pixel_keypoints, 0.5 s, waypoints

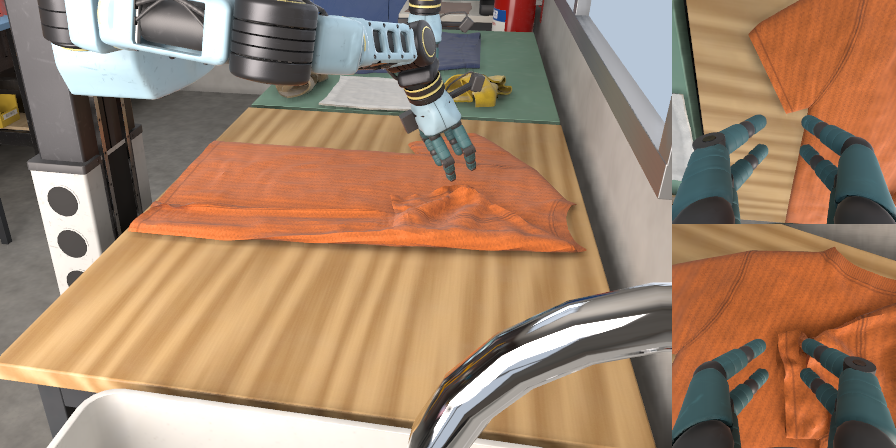R 197 -106 1103, 41 71 57, 24 52 -82, 36, tips 19 -26 131, 19 26 131, -19 26 131, -19 -26 131. L 166 -276 1291, 1 88 47, -8 47 -88, 36, tips 18 26 131, 19 -26 131, -19 -26 131, -19 26 131. Base. Camera 1335, -1 -88 -47

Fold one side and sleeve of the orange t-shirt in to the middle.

R617341531607433518621451521i500500500m500500500r500499500 L586195500t500500500i500500500m500500500r500499500 B500500500
